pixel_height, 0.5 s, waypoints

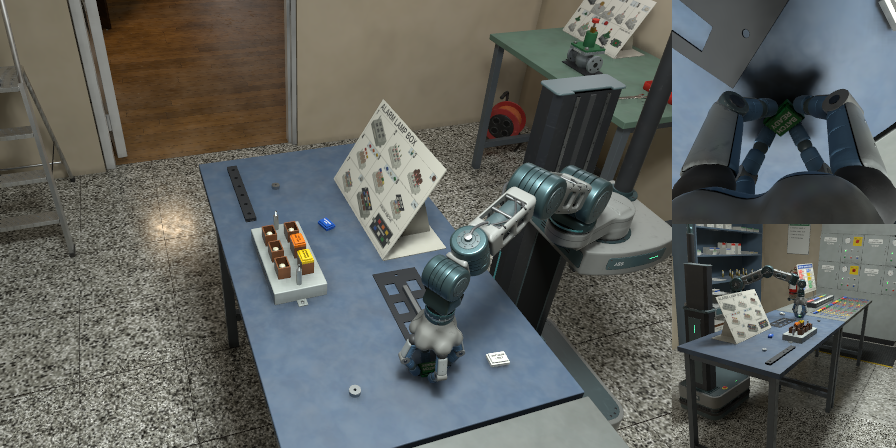R 238 1020 853, 1 100 1, 19 1 -98, 28, tips 0 -24 157, 29 0 158, 0 23 157, -29 0 158. Base. Camera 1045, 2 60 80, 100 -3 0

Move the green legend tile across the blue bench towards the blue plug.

R427368019499500501485t500503499i492500497m500496499r507500497 B500500500
